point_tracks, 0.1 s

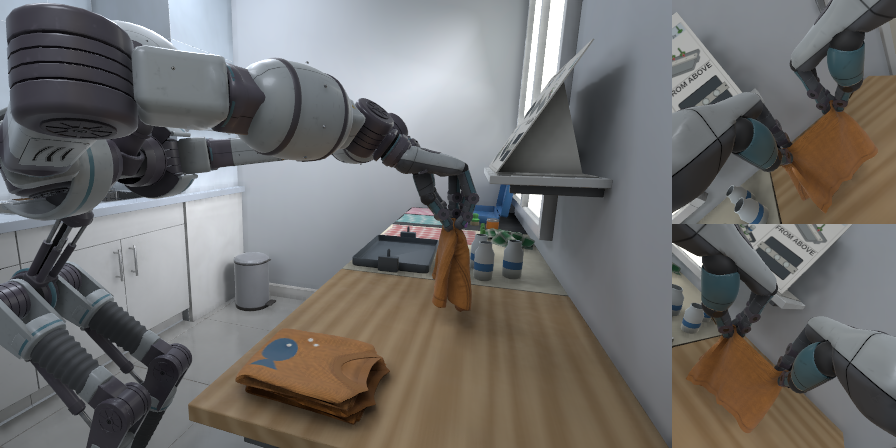R 232 -9 754, 31 94 16, 95 -31 -3, 0, tips 17 48 154, 32 64 155, 6 65 155. L 267 -31 872, 28 96 3, -78 21 58, 0, tips 21 -44 154, 29 -63 155, 6 -61 155. Base. Camera 358, 1 -98 -19
0: (435.1, 160.6, 0.735)
1: (446.6, 220.2, 0.754)
2: (456.3, 217.1, 0.753)
3: (0.017, 0.048, 0.154)
4: (0.032, 0.064, 0.155)
5: (0.006, 0.065, 0.155)
10: (436.8, 159.2, 0.868)
11: (446.7, 210.5, 0.877)
12: (455.1, 208.5, 0.866)
13: (0.021, -0.044, 0.154)
14: (0.029, -0.063, 0.155)
15: (0.006, -0.061, 0.155)
base: (0.000, 0.000, 0.000)

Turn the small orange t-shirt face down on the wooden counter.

0: (435.1, 160.4, 0.735)
1: (446.6, 220.1, 0.754)
2: (456.2, 217.0, 0.753)
3: (0.023, 0.067, 0.147)
4: (0.029, 0.050, 0.150)
5: (0.006, 0.060, 0.152)
10: (436.7, 159.2, 0.868)
11: (446.5, 210.5, 0.878)
12: (454.9, 208.5, 0.866)
13: (0.023, -0.063, 0.148)
14: (0.029, -0.050, 0.150)
15: (0.006, -0.054, 0.151)
